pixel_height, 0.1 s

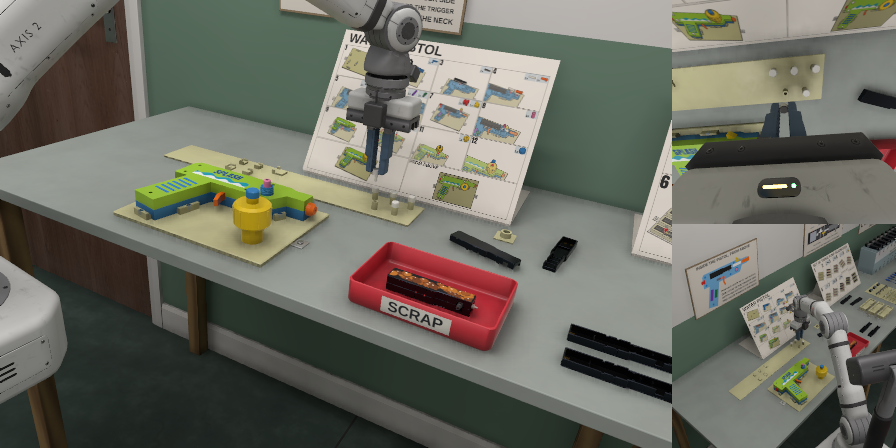R 94 319 883, 0 100 0, 88 0 -47, 12. Base. Camera 397, 3 44 90, 100 -8 0

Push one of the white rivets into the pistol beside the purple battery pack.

R358151102500500500489 B500500500
